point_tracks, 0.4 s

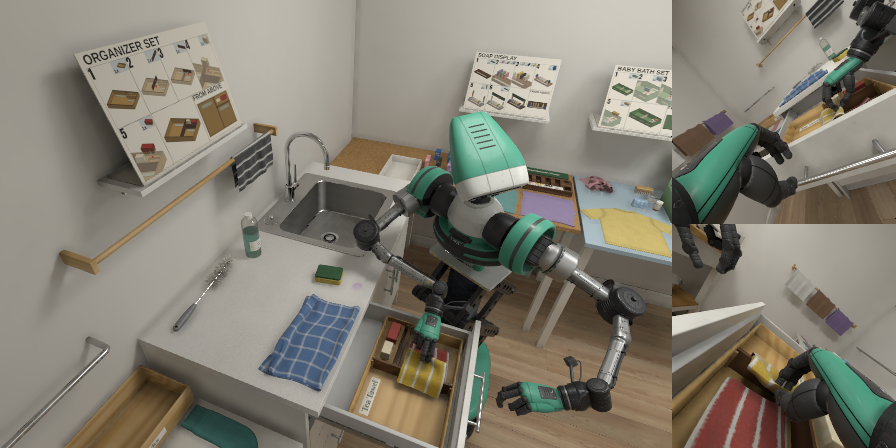R 290 430 1267, -19 95 23, -34 15 -93, 0, tips 17 43 121, 23 59 124, 6 58 124, -10 43 56, -22 42 51. L 470 495 1078, -50 65 57, 86 47 21, 25, tips 15 -27 124, 24 -67 125, 6 -67 125, -10 -40 66, -21 -39 60. Base. Camera 1164, 1 -81 -59
0: (434.3, 322.8, 1.240)
1: (425.4, 354.6, 1.276)
2: (424.6, 357.6, 1.258)
3: (0.017, 0.043, 0.121)
4: (0.023, 0.059, 0.124)
5: (0.006, 0.058, 0.124)
6: (-0.010, 0.043, 0.056)
7: (-0.022, 0.042, 0.051)
10: (541.0, 384.8, 1.010)
11: (512.4, 406.3, 1.083)
12: (499.8, 400.1, 1.073)
13: (0.015, -0.027, 0.124)
14: (0.024, -0.067, 0.125)
15: (0.006, -0.067, 0.125)
16: (-0.010, -0.040, 0.066)
17: (-0.021, -0.039, 0.060)
base: (0.000, 0.000, 0.000)

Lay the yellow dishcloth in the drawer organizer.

0: (434.7, 321.9, 1.249)
1: (425.9, 353.2, 1.288)
2: (425.1, 356.1, 1.269)
3: (0.016, 0.051, 0.118)
4: (0.023, 0.055, 0.123)
5: (0.006, 0.054, 0.122)
7: (-0.021, 0.041, 0.051)
13: (0.015, -0.026, 0.124)
17: (-0.021, -0.039, 0.059)
